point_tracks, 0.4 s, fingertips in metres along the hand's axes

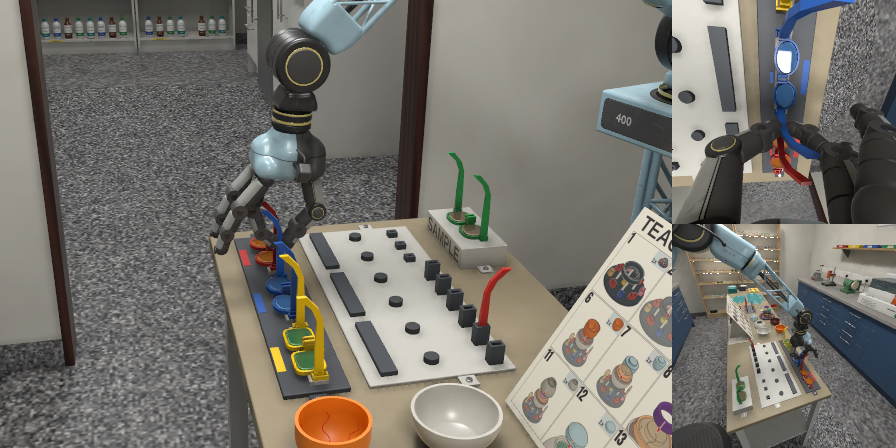R -88 17 1284, -12 92 38, -96 -1 -27, 1, tips 0 -14 174, 30 95 176, 0 11 177, -30 95 176. Base. Camera 630, 3 -91 -41
0: (286.2, 162.0, 1.238)
1: (285.6, 234.1, 1.287)
2: (272.4, 234.0, 1.281)
3 thumb: (0.000, -0.014, 0.174)
4 index: (0.030, 0.095, 0.176)
5 middle: (0.000, 0.011, 0.177)
6 ring: (-0.030, 0.095, 0.176)
base: (0.000, 0.000, 0.000)

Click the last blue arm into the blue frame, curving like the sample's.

0: (285.8, 161.8, 1.237)
1: (286.2, 233.9, 1.287)
2: (271.5, 233.8, 1.280)
3 thumb: (0.000, -0.015, 0.174)
5 middle: (0.000, 0.012, 0.177)
